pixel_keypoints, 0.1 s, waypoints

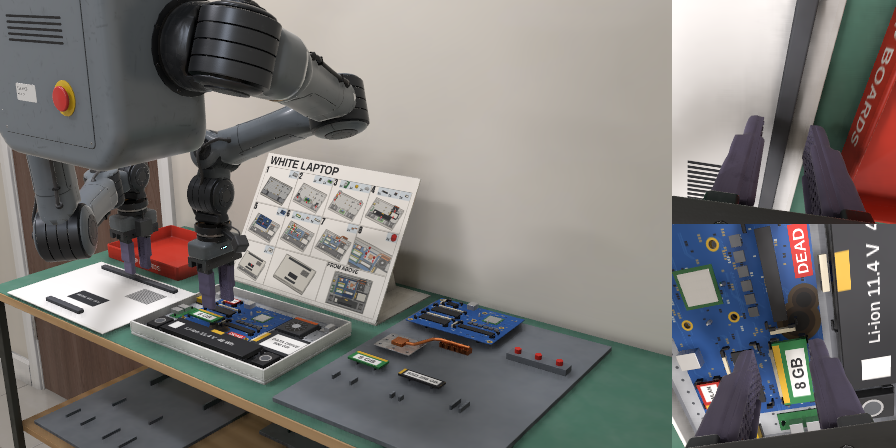R -227 142 1589, 2 95 30, -62 25 -75, 38. L -442 92 1841, 2 95 30, 64 -24 73, 31. Base. Camera 671, -2 -95 -30

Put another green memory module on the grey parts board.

R365525512381606512359620512 L297483501311555500293565500 B500501500
